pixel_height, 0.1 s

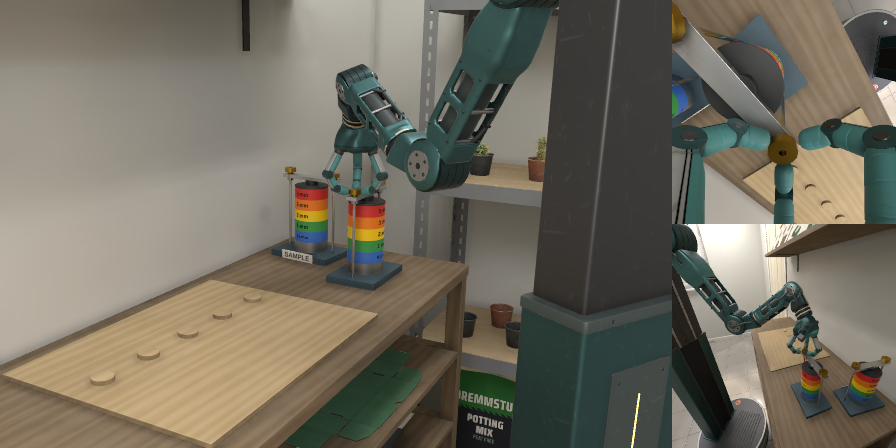R 45 307 1450, 0 100 -1, -9 -1 -100, 31, tips 0 -23 136, 21 12 136, -21 12 136. Base. Camera 509, 0 25 97, 100 -2 0

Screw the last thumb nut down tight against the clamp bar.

R354194202500500500492t500505497i493496496m507496496 B500500500
